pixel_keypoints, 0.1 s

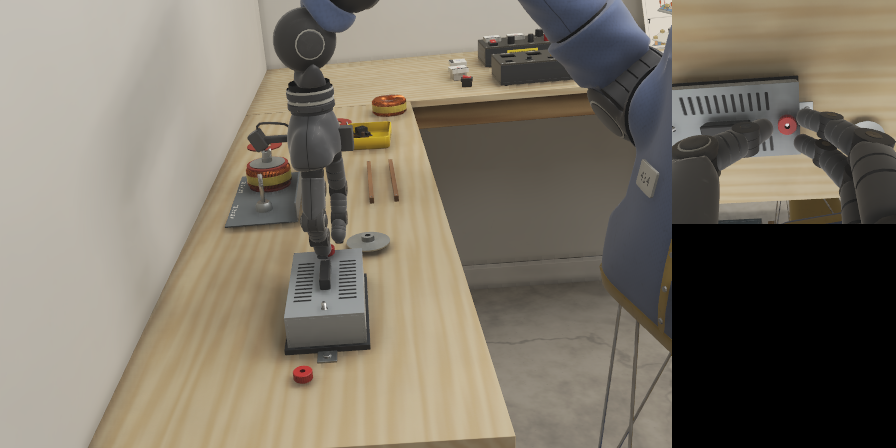R -15 16 996, 9 91 40, 14 -41 90, 23, tips 0 -23 176, 15 23 178, -15 22 178. Camera 494, -9 -91 -40

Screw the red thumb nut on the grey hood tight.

R480390501494525499484506502t500500500i500500500m500500500
